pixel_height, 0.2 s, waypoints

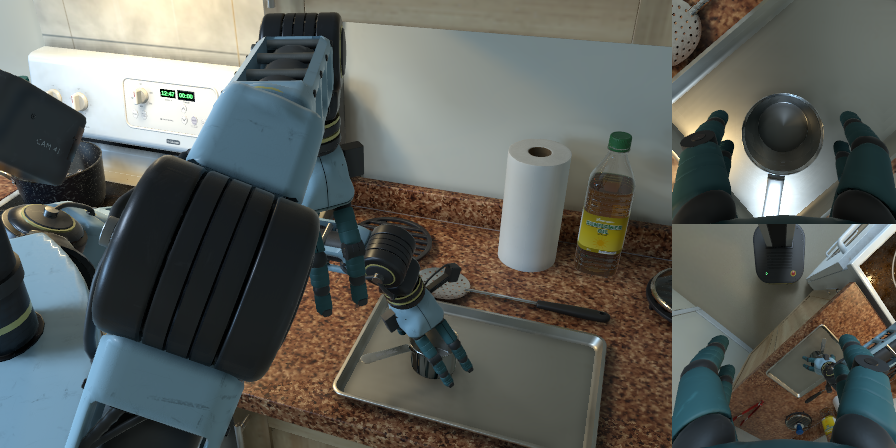R -36 413 579, 0 100 0, -39 0 92, 112, tips 19 -66 131, 19 66 131, -19 66 131, -19 -66 131. L 124 759 822, 34 93 17, 45 0 -89, 112, tips 19 66 131, 19 -66 131, -19 -66 131, -19 66 131. Camera 797, -2 54 84, 100 4 0

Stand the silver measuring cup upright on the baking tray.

R315260383500500500500 L422325088500500500500t500500500i500500500m500500501r500500500
